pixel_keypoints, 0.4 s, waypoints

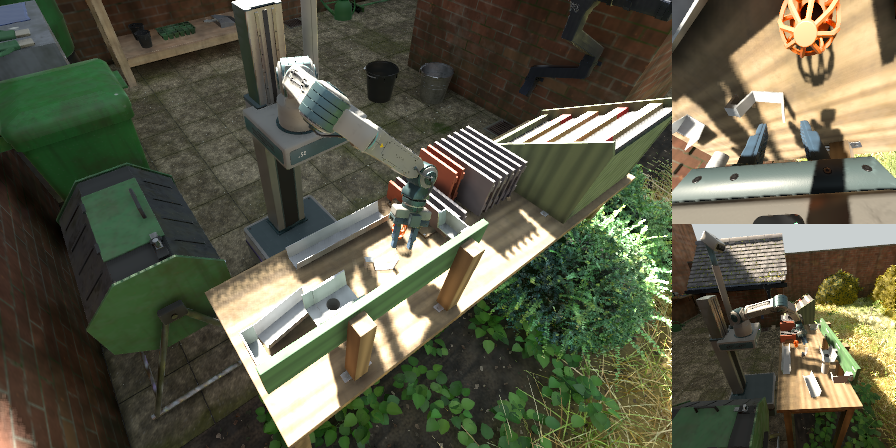R 202 62 1108, -18 91 37, 96 9 25, 42. Base. Camera 965, 1 -66 -75

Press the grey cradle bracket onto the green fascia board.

R568500524551550525567553522 B500500500
